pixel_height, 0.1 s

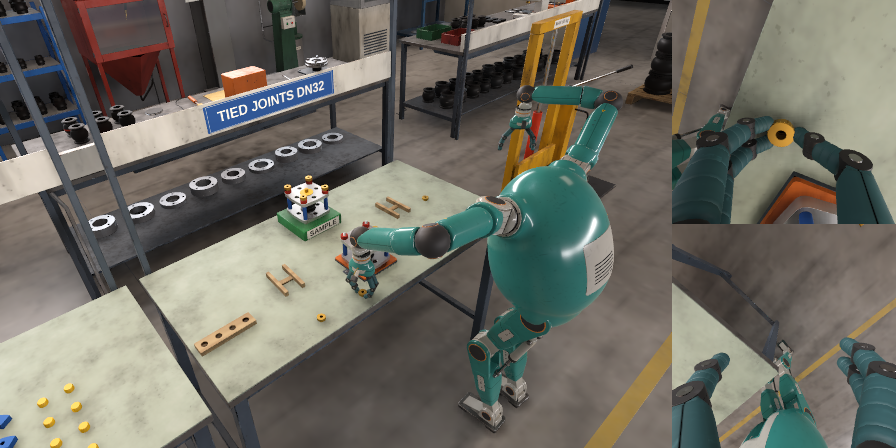R 751 891 1823, 1 100 0, 100 -1 -3, 121, tips 0 -70 145, 12 68 146, -12 68 147. L 38 1094 1158, -1 100 1, -90 -1 43, 18, tips 0 17 144, 12 -19 146, -12 -18 146. Base. Camera 1111, -3 57 82, 100 5 0

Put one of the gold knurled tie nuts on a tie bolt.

R515146221500500500499t500500500i500499500m500500500 L361290018500500500485t500475488i500522491m500521492 B500500500
